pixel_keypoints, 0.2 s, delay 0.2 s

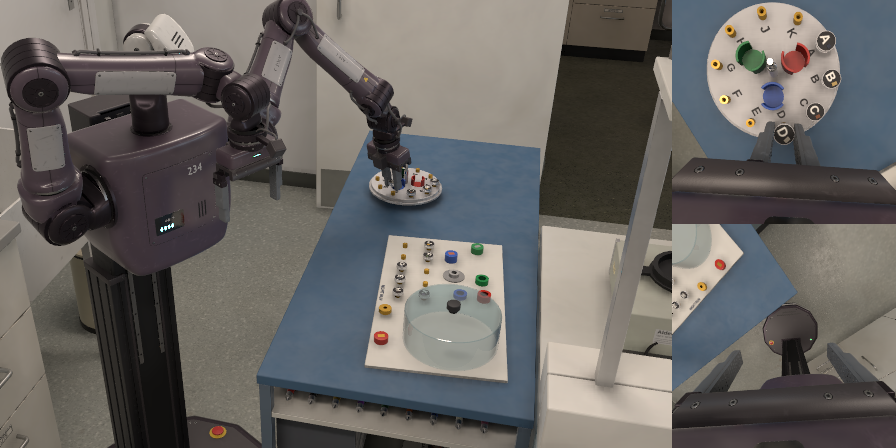R -157 -38 1499, -2 86 51, -71 35 -61, 110. L 151 -108 2155, 16 75 65, 70 37 -61, 23. Base. Camera 1952, 1 -86 -51

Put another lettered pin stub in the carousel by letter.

R412379500440451500386486500 L549384498559439503554434496 B500500500
